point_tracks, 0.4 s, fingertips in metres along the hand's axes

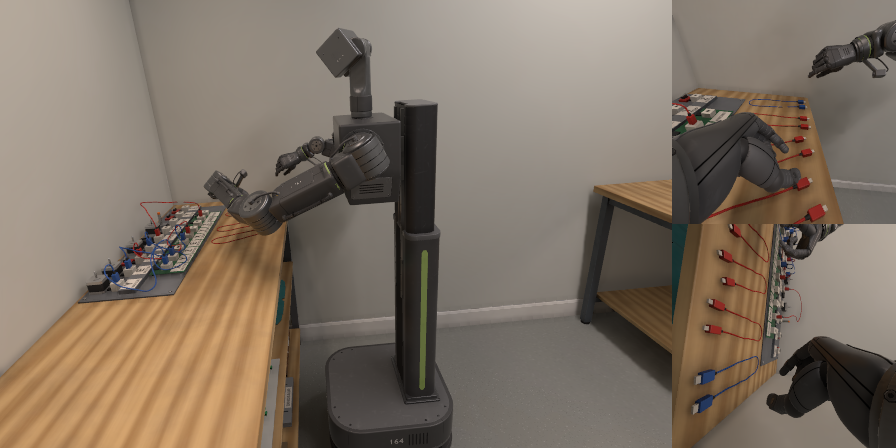R -235 -215 1698, -51 49 71, -75 16 -65, 17, tips 13 19 104, 13 60 105, 5 36 62, -8 34 55, -18 33 50. L -292 -72 1435, 67 52 52, 44 29 -85, 14, tips 13 -21 104, 13 -58 105, 6 -37 63, -8 -34 56, -18 -33 51. Base. Camera 526, -6 -93 -36
0: (292.3, 155.8, 1.613)
1: (283.8, 172.6, 1.710)
2: (276.7, 173.3, 1.686)
3 thumb: (0.013, 0.019, 0.104)
4 index: (0.013, 0.060, 0.105)
5 middle: (0.005, 0.036, 0.062)
6 ring: (-0.008, 0.034, 0.055)
7 little: (-0.018, 0.033, 0.050)
10: (227.6, 184.2, 1.373)
11: (255.8, 204.4, 1.421)
12: (253.3, 202.1, 1.450)
13 thumb: (0.013, -0.021, 0.104)
14 index: (0.013, -0.058, 0.105)
15 middle: (0.006, -0.037, 0.063)
16 ring: (-0.008, -0.034, 0.056)
17 little: (-0.018, -0.033, 0.051)
base: (0.000, 0.000, 0.000)

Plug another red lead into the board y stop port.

7 little: (-0.017, 0.033, 0.049)
10: (229.1, 200.0, 1.393)
11: (256.8, 219.4, 1.441)
12: (254.4, 216.9, 1.470)
13 thumb: (0.013, -0.021, 0.105)
14 index: (0.012, -0.058, 0.105)
15 middle: (0.005, -0.037, 0.063)
